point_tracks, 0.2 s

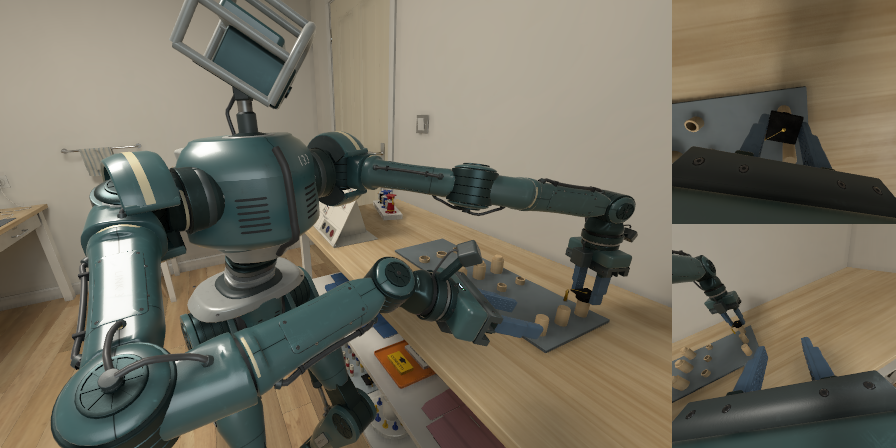R 268 136 445, 95 26 16, 6 37 -93, 48. L 579 160 699, 5 94 34, 5 34 -94, 41. Base. Camera 484, -5 -94 -34
0: (444.1, 297.9, 0.426)
1: (503.7, 301.5, 0.476)
2: (532.5, 331.7, 0.413)
10: (598.1, 244.7, 0.658)
11: (596.7, 299.7, 0.670)
12: (574.8, 285.2, 0.727)
base: (0.000, 0.000, 0.000)

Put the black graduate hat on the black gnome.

0: (444.0, 297.9, 0.426)
1: (503.6, 301.4, 0.476)
2: (532.4, 331.7, 0.413)
10: (601.2, 233.8, 0.648)
11: (599.7, 289.9, 0.660)
12: (577.3, 275.9, 0.717)
